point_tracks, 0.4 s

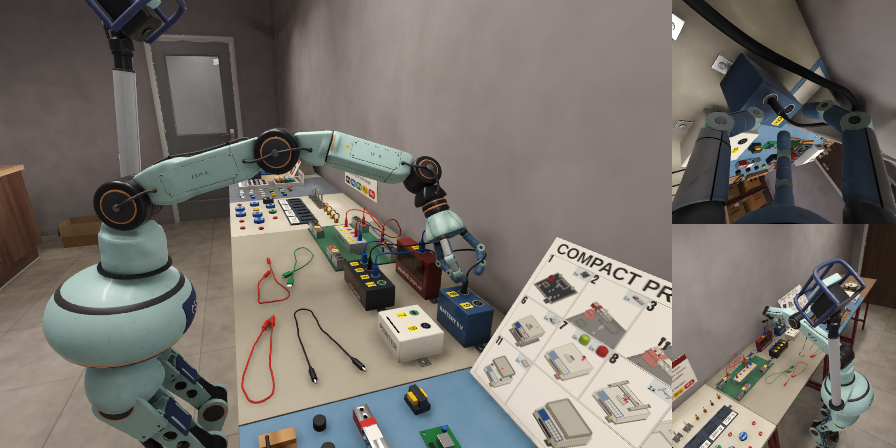R 289 114 789, 32 92 -22, 41 -35 -84, 38, tips 0 -24 147, 27 17 146, -22 12 147. Base. Camera 499, -1 -94 -33
0: (441.9, 224.5, 0.816)
1: (453.7, 276.1, 0.814)
2: (472.1, 270.3, 0.765)
3: (0.000, -0.024, 0.147)
4: (0.027, 0.017, 0.146)
5: (-0.022, 0.012, 0.147)
base: (0.000, 0.000, 0.000)

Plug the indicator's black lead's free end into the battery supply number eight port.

0: (434.3, 212.9, 0.814)
1: (445.4, 264.8, 0.808)
2: (463.8, 258.1, 0.764)
4: (0.024, 0.015, 0.147)
5: (-0.021, 0.012, 0.147)
